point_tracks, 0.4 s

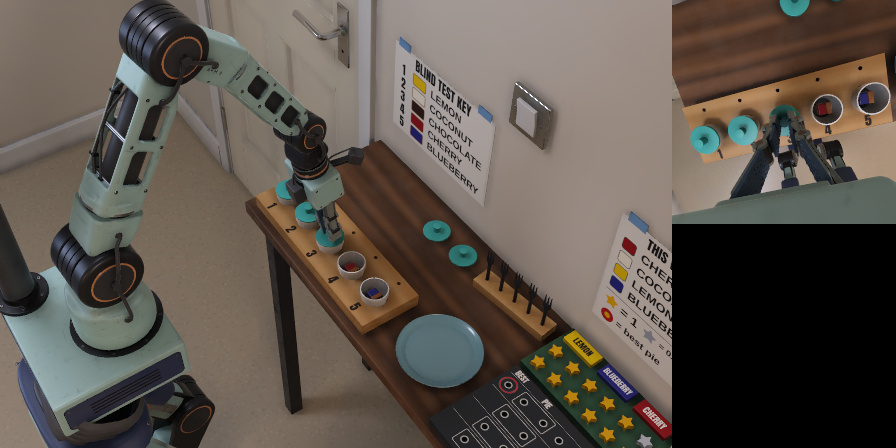R -12 7 1703, 17 59 79, 55 61 -57, 14. Base. Camera 2164, -2 -67 -74
0: (316.9, 187.3, 1.608)
1: (323.9, 221.0, 1.713)
2: (333.7, 232.1, 1.693)
base: (0.000, 0.000, 0.000)

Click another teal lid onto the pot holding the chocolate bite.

0: (316.6, 194.3, 1.621)
1: (324.2, 227.6, 1.725)
2: (333.1, 237.6, 1.707)
